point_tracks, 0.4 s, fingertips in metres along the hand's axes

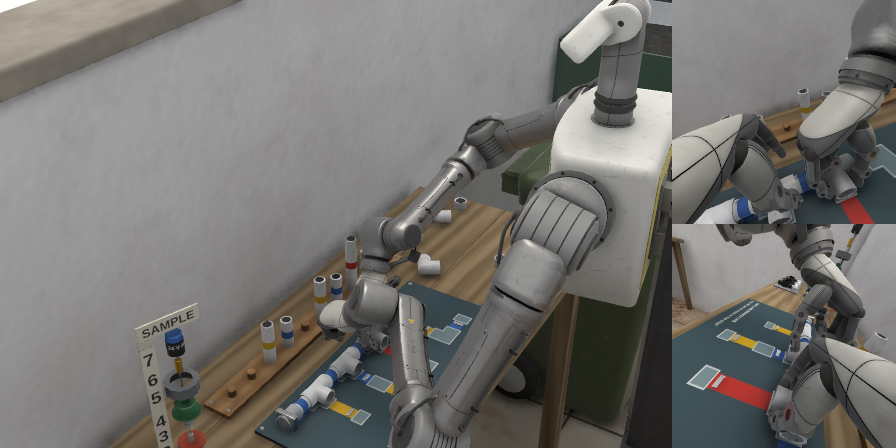R 95 255 1892, 25 90 35, -63 43 -65, 22, tips 14 21 134, 17 70 135, 7 49 67, -11 47 60. L 29 241 1838, 22 65 73, 84 26 -48, 32, tips 13 -18 134, 16 -84 136, 7 -47 80, -11 -43 71. Base. Camera 1245, -4 -85 -52
0: (364.9, 291.1, 1.850)
1: (383.8, 334.0, 1.905)
2: (372.3, 343.9, 1.878)
3 thumb: (0.014, 0.021, 0.134)
4 index: (0.017, 0.070, 0.135)
5 middle: (0.007, 0.049, 0.067)
6 ring: (-0.011, 0.047, 0.060)
10: (336.5, 303.2, 1.750)
11: (358.9, 339.7, 1.826)
12: (338.4, 331.9, 1.850)
13 thumb: (0.013, -0.018, 0.134)
14 index: (0.016, -0.084, 0.136)
15 middle: (0.007, -0.047, 0.080)
16 ring: (-0.011, -0.043, 0.071)
base: (0.000, 0.000, 0.000)

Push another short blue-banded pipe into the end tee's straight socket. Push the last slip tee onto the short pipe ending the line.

0: (364.8, 287.1, 1.846)
1: (386.0, 328.3, 1.906)
2: (369.9, 342.1, 1.868)
3 thumb: (0.012, 0.011, 0.134)
4 index: (0.016, 0.086, 0.135)
5 middle: (0.007, 0.048, 0.074)
6 ring: (-0.011, 0.045, 0.066)
10: (336.7, 303.1, 1.750)
11: (359.2, 339.6, 1.825)
12: (338.7, 331.9, 1.850)
13 thumb: (0.013, -0.017, 0.134)
14 index: (0.017, -0.084, 0.136)
